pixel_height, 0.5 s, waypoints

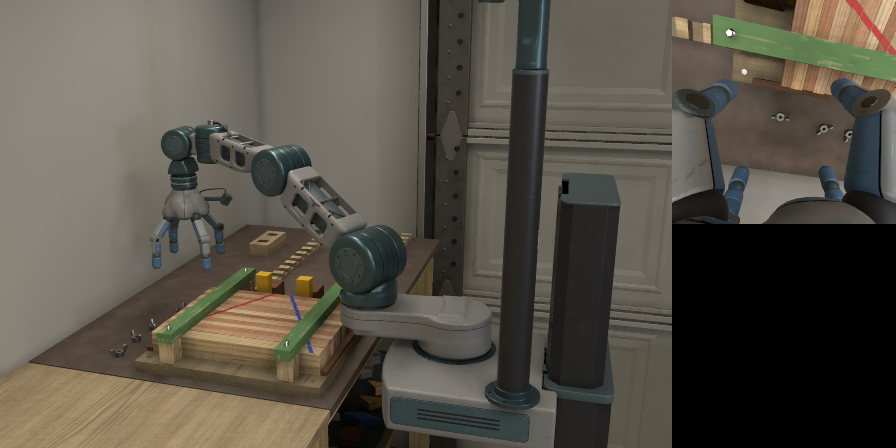R -347 530 1619, 0 100 -1, -79 0 -61, 141, tips 0 -80 158, 81 0 158, 0 81 158, -81 0 158. Base. Camera 679, 0 27 96, 100 1 0

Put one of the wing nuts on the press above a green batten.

R185267116500507500461t500521500i481500500m500479500r521500500 B500500500
